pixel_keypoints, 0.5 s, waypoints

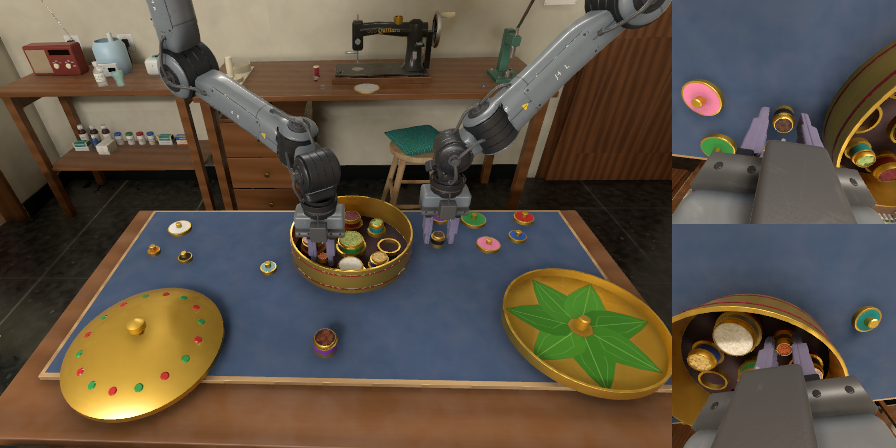R -28 71 830, 3 80 60, -100 0 5, 24. L 228 27 883, 3 80 60, -100 0 5, 42. Base. Camera 596, -3 -80 -60

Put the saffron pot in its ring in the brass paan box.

R483480502500550501472549502 L608450500596517499605516501 B500500500
